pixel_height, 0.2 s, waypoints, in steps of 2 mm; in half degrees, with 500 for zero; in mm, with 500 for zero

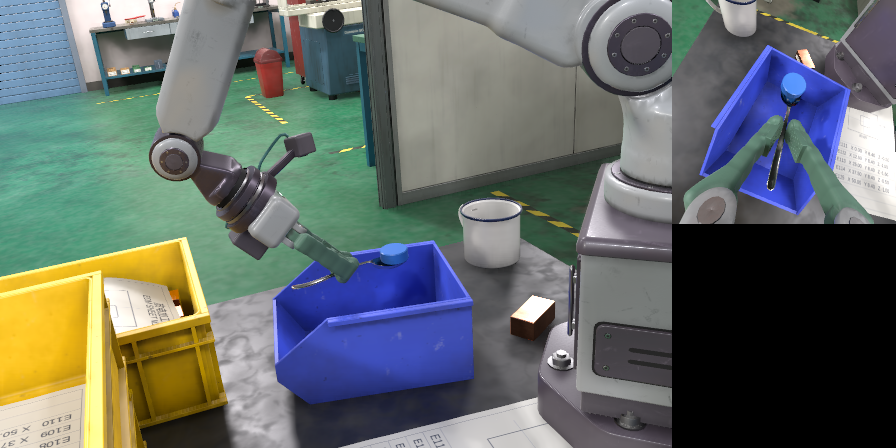R -28 306 645, 66 73 18, 32 -6 -95, 5. Camera 1208, -4 37 93, 99 11 0

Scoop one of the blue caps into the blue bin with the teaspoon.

R339283439498501506495
